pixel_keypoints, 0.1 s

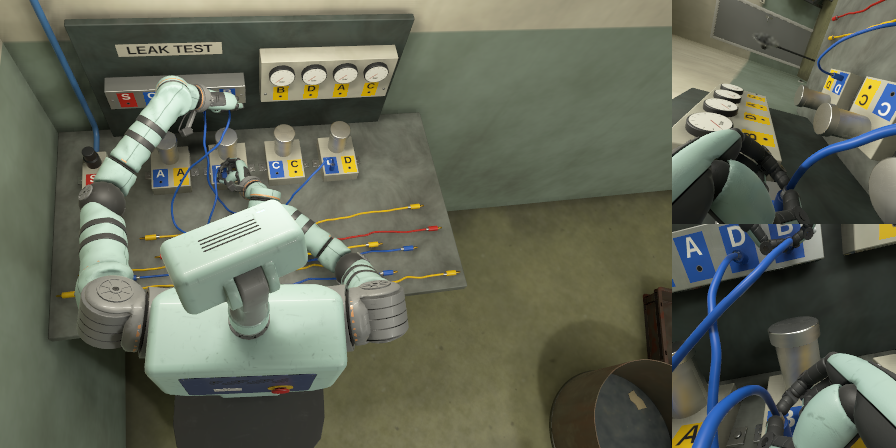R -324 -146 1427, -89 2 46, 20 -88 43, 1, tips 16 27 91, 16 44 92, 6 38 53. L -275 -303 1352, -2 -5 100, -99 17 -1, 0, tips 16 -28 90, 16 -44 92, 6 -38 53. Base. Camera 1340, 14 -41 -90

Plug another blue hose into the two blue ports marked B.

R422416496385427495388413497t498496500i499512499m500499507 L385312500389326500399324500t498506501i498488500m500500507 B500500500
